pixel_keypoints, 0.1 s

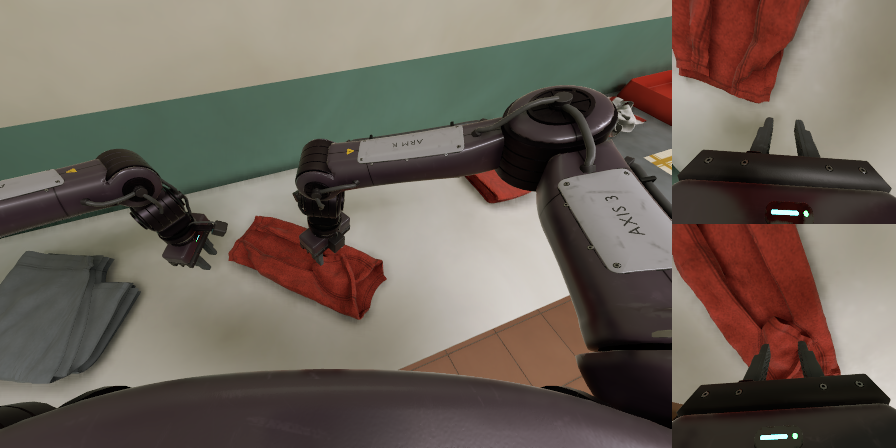R -23 74 635, 0 58 82, 70 -58 41, 39. L -317 86 632, 1 54 84, -12 83 -54, 30. Base. Head 0 54. Camera 638, 0 -58 -81

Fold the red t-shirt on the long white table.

R488502501 L348513501 B500467566 E500499
